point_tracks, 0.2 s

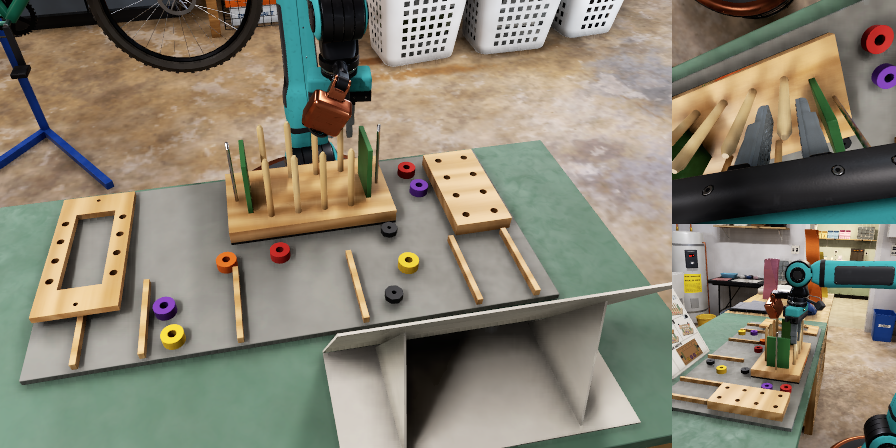R 7 -178 1054, 2 72 69, 100 -4 2, 24. Camera 749, -1 -72 -70
0: (338.1, 71.3, 0.971)
1: (327.3, 129.4, 1.054)
2: (350.5, 128.6, 1.055)

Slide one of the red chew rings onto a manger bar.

0: (338.1, 70.6, 0.971)
1: (327.2, 128.9, 1.053)
2: (350.5, 128.0, 1.054)
